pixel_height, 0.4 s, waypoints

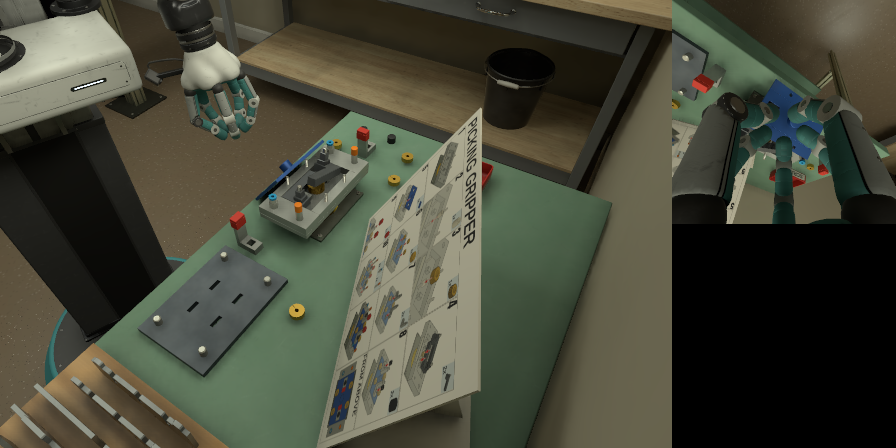R -196 489 698, 20 97 -15, 78 -6 63, 26, tips 0 -21 145, 19 -6 145, 13 17 145, -12 16 144, -20 -7 145. Base. Camera 636, -1 73 68, 100 2 0

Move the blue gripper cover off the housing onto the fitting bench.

R259142097470502455506t500497502i503499502m502503502r498503502l497499502 B500500500
